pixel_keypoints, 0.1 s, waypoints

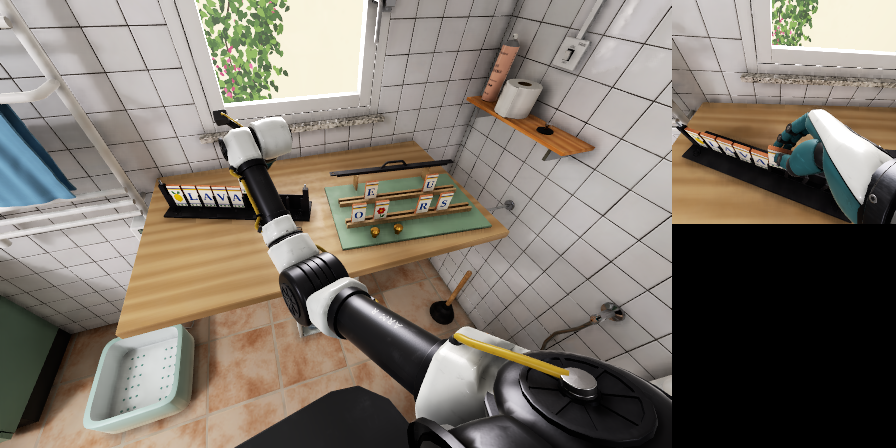R -248 -143 712, -55 57 61, 2 -72 70, 2, tips 14 39 125, 24 55 126, 6 57 125, -10 43 56, -22 42 51. Base. Camera 570, 2 -70 -72

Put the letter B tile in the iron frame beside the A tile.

R426372507410424511411420503t502516495i498493497m499494498r500500500l501499501 B500500500
